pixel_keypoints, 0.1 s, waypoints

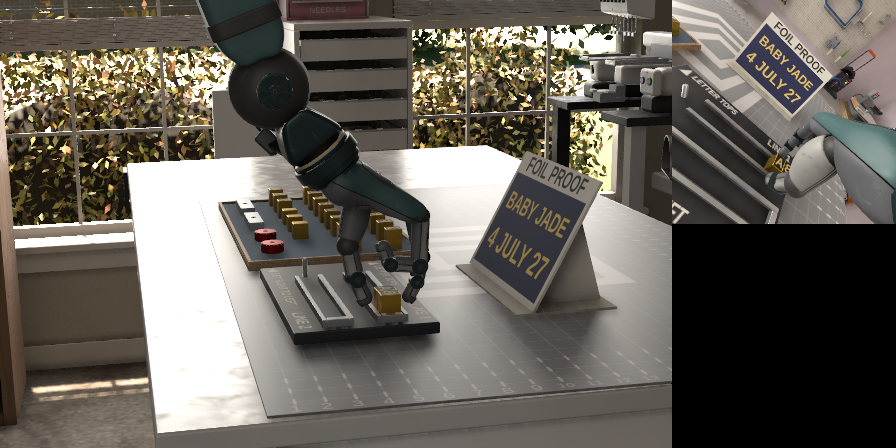R 51 66 1111, 2 98 22, 98 -5 17, 16, tips 15 25 124, 15 70 125, 6 42 72. Base. Camera 348, -2 -98 -22

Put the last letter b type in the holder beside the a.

R552385496533566495573561496t500500500i500500500m500501501 B499500500
